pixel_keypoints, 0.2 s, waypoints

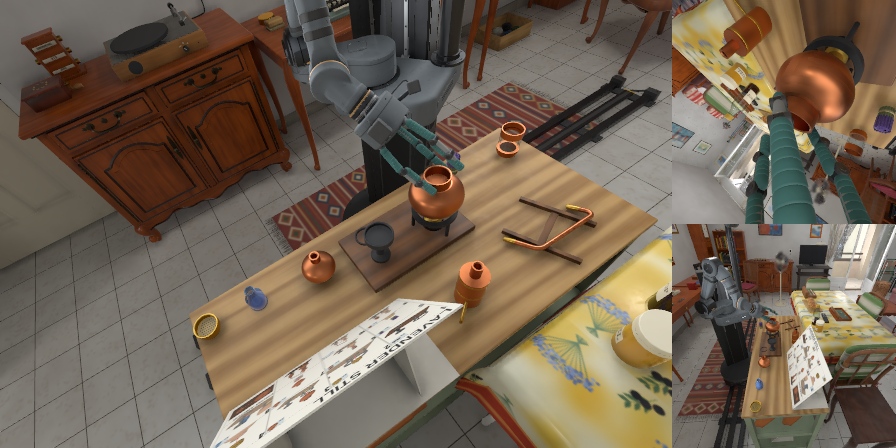R 221 -105 689, 79 59 17, -40 28 88, 68. Base. Camera 722, -16 -59 -79

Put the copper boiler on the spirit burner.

R562366499619409504592433496
